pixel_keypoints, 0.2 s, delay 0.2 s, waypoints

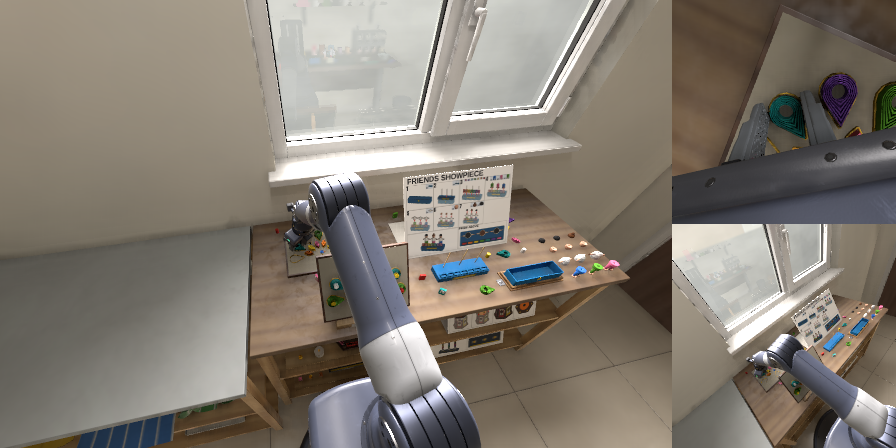R -149 77 984, -26 51 82, 63 -55 55, 35. Base. Camera 785, 0 -71 -71

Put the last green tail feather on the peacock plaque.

R468500488456531489467518489 B500500500
